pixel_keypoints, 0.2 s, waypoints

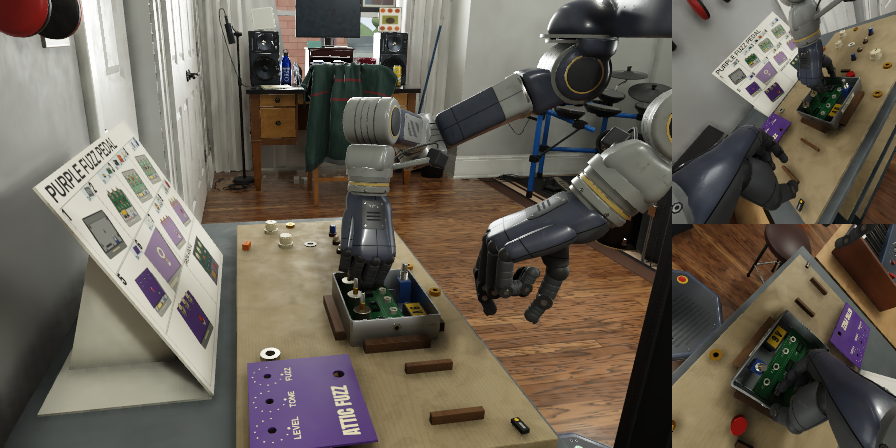R 48 82 801, -15 70 70, 12 71 -69, 10, tips 15 26 124, 16 59 123, 6 44 74, -10 40 65, -21 39 60. L 188 89 557, -4 93 35, 97 13 -23, 15, tips 15 -26 124, 16 -69 125, 7 -43 74, -10 -40 66, -22 -39 60. Base. Camera 405, 1 -94 -34

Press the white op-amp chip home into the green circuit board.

R546510511529575513532602510t501502500i498514503m500500500r500500500l500500500 L690463500688626501658619499t500500500i500500500m500500500r500500500l500500500 B500500500
